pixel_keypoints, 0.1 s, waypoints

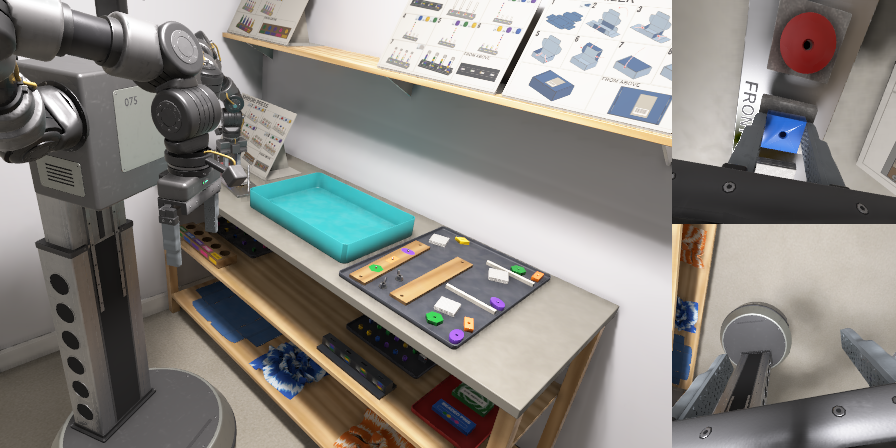R -230 27 769, -8 89 44, -24 41 -88, 110. L -417 -221 1903, -8 89 44, 82 -19 54, 36. Base. Camera 733, 9 -89 -44

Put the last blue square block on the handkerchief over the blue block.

R355418501378498501337551501 L395373500404415502388418499 B499500500
